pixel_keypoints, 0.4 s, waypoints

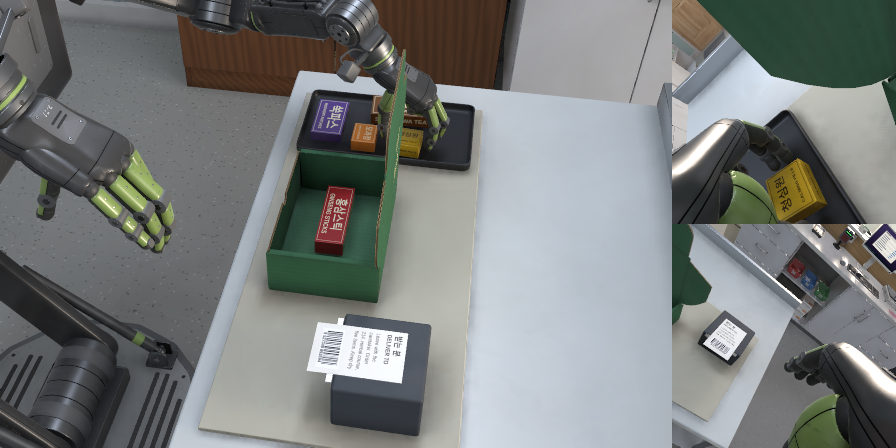R -219 -7 818, -1 72 69, 99 12 -11, 96, tips 15 -12 123, 21 106 124, 4 106 125, -13 107 122, -28 104 102. L 120 -146 1437, -1 72 70, -97 -18 16, 57, tips 15 -11 125, 24 -83 126, 7 -83 125, -10 -41 66, -21 -39 59. Base. Camera 925, 1 -72 -69

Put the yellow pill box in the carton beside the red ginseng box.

R245334500 L576280501550365501590374502t500495500i500505500m500505500r500500499l500500500 B500500500
